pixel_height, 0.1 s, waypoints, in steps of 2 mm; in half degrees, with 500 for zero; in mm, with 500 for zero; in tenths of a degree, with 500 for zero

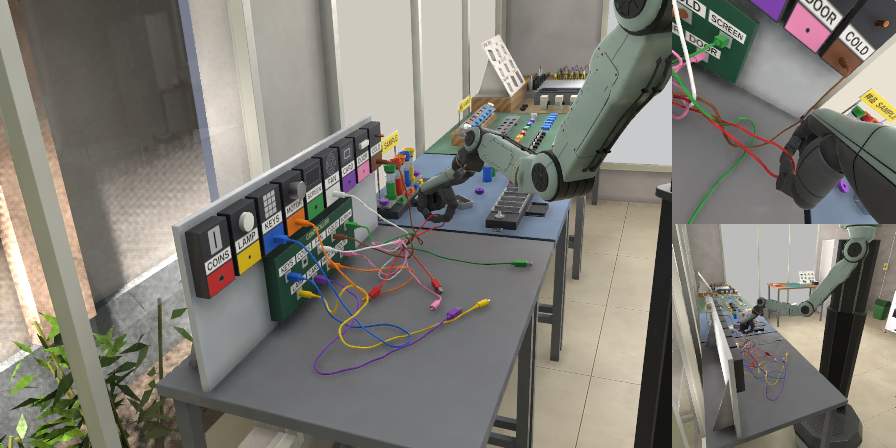R 222 636 1578, 0 100 -1, -77 0 64, 0, tips 20 50 129, 26 61 130, 8 54 76, -13 52 68. Base. Camera 1550, -3 36 93, 100 8 0

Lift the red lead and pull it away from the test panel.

R443216460500497500500t507524484i505478483m500500500r500500500 B500500500
